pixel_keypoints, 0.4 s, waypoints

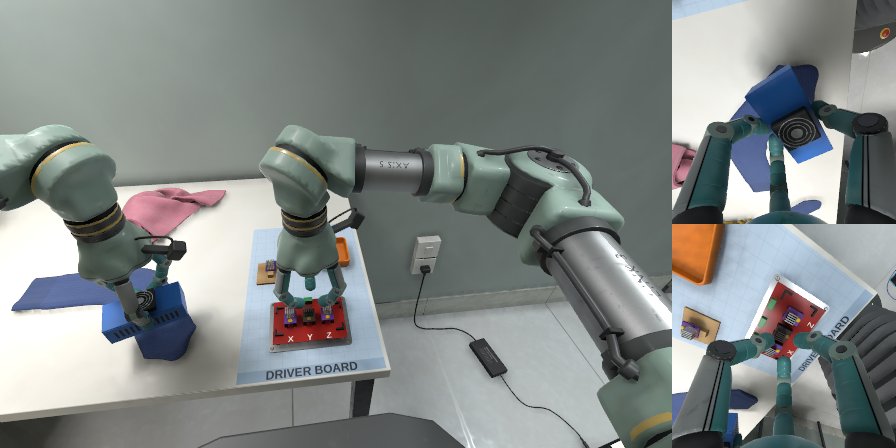R -41 115 538, 0 77 64, 11 63 -77, 26, tips 0 -21 147, 18 11 147, -18 11 147. L -301 120 520, 1 77 64, 44 57 -69, 39, tips 0 42 146, 11 -17 141, -10 -17 141. Base. Camera 511, 0 -77 -64

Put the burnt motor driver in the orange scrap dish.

R467532513470593514472631508t500499500i501500500m499500500 L275529499309627509308597490t500463486i490523489m509523489 B499500500
